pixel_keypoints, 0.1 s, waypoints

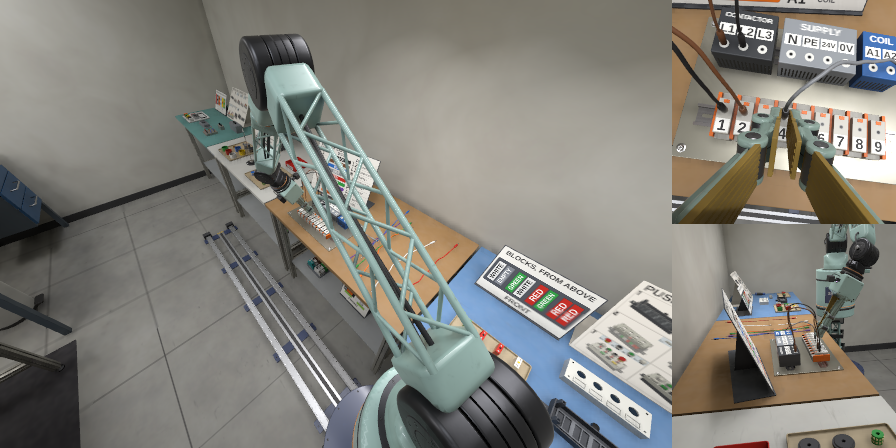R -141 -76 1165, 38 40 83, 66 51 -55, 8. Base. Head -20 44. Camera 861, 0 -72 -70

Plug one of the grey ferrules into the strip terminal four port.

R460460500471476496473478503 B500500500 E503499
